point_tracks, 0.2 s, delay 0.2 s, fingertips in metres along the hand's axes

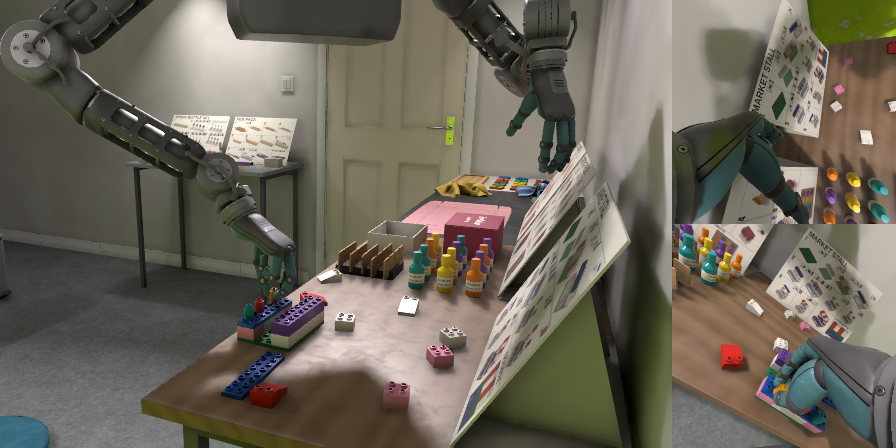R -109 116 979, -1 98 20, 91 9 -41, 6, tips 15 34 124, 24 54 126, 6 58 126, -10 43 56. L 346 -138 993, -17 77 62, -30 -64 71, 96, tips 15 12 123, 21 -106 124, 4 -106 125, -13 -107 122. Base. Camera 390, 2 -97 -22
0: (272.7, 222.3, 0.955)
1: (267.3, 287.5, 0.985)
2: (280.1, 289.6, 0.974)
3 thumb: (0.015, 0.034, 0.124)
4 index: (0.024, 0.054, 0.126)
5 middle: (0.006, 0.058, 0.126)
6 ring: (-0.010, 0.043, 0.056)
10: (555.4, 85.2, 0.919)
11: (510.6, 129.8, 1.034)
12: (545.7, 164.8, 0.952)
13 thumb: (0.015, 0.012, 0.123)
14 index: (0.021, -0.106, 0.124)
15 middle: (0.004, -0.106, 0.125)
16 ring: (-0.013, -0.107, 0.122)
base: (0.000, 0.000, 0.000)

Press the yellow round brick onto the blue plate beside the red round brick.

0: (272.7, 224.0, 0.956)
1: (268.8, 289.3, 0.984)
2: (278.5, 290.9, 0.976)
3 thumb: (0.017, 0.048, 0.120)
4 index: (0.022, 0.047, 0.123)
5 middle: (0.005, 0.049, 0.122)
